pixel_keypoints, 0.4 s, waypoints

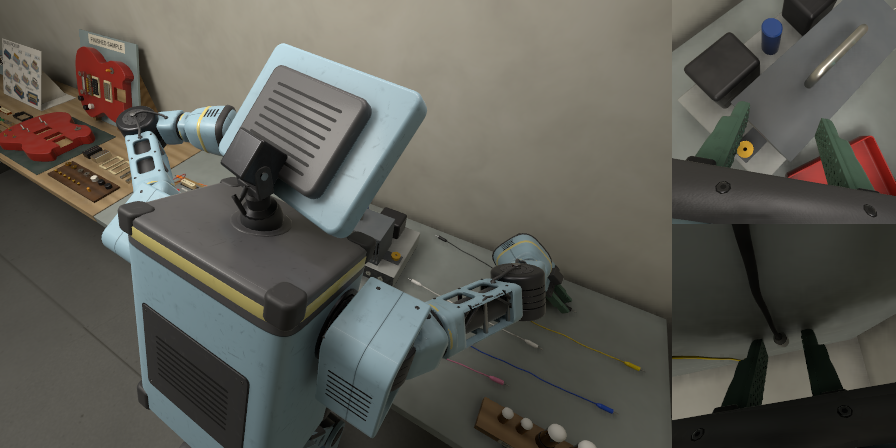R 642 224 978, 68 73 7, 57 -58 58, 32. L -71 -111 1014, 59 56 59, 5 70 -71, 60. Base. Camera 864, -1 -72 -70

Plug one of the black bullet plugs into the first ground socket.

R699562484723625475729593494 L447401500 B500500500
